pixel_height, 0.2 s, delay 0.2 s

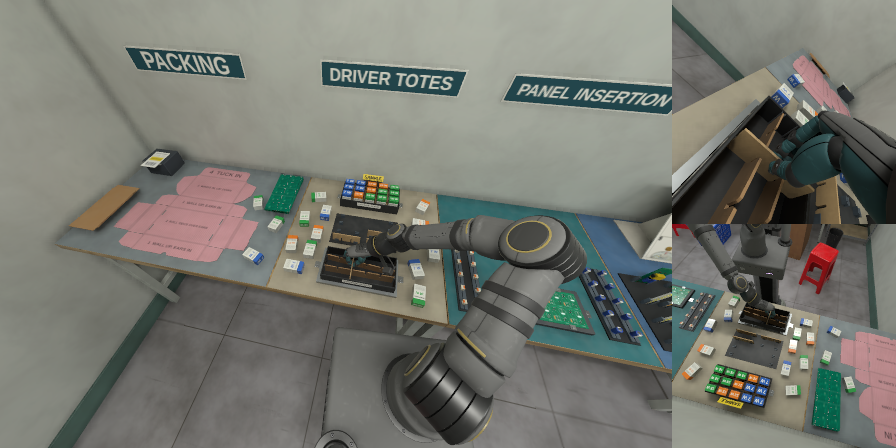R 56 704 388, -10 99 1, -96 -10 25, 0, tips 13 34 104, 18 43 105, 4 45 105. Base. Camera 752, 0 78 62, 100 0 0

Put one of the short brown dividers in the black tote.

R351265035500500500501t504527486i498481489m499492495
